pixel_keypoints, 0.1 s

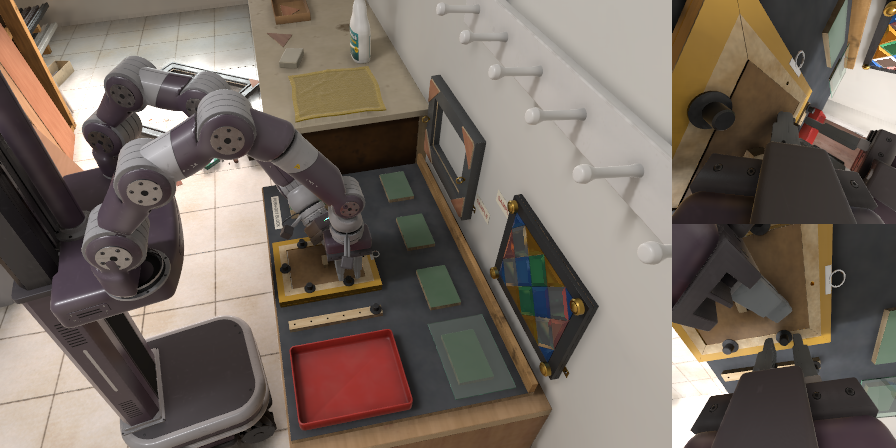R 28 108 1096, 4 71 70, 98 -15 9, 27. L 21 92 1146, 54 84 -4, 33 -26 -91, 0. Base. Camera 923, -5 -71 -71

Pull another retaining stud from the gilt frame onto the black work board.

R511517503502574503522570503 L481498506509561509506563508 B500500500
